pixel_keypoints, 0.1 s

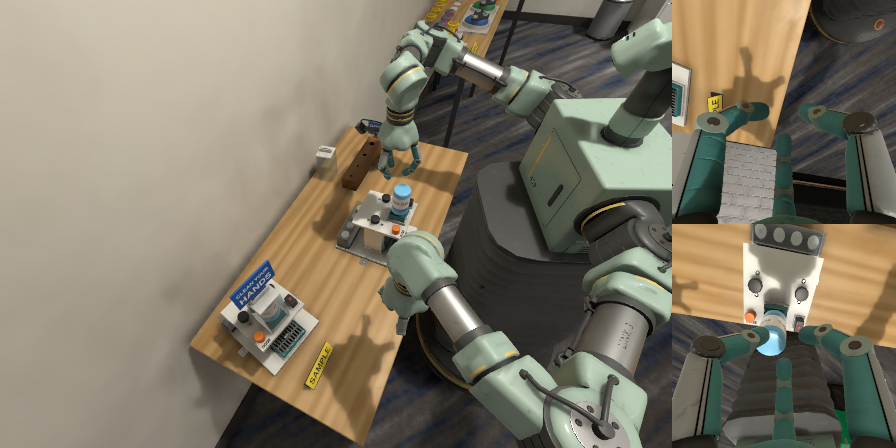R 153 -142 816, 8 63 78, 72 -57 39, 36, tips 0 -26 146, 23 13 146, -22 13 146. L 146 199 699, 7 61 79, 95 -28 13, 35, tips 0 26 146, 22 -13 146, -22 -13 146. Base. Camera 884, -7 -61 -79

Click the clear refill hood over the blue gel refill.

R544346561534407562550401544t500502500i498499500m502499500 L570595502576625502551638501i500500500m500500500 B500500500
